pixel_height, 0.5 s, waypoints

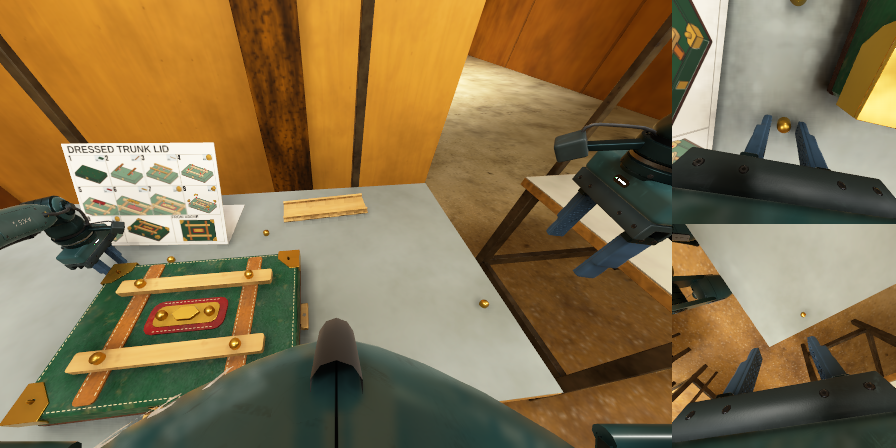R 333 245 199, 0 100 -1, 18 1 98, 64. L -618 532 359, 1 100 1, 11 1 -99, 34. Base. Head 0 45. Camera 547, 0 71 71, 100 0 0

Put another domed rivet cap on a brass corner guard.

R572246302 L115266016500500500466 B500500500 E499500
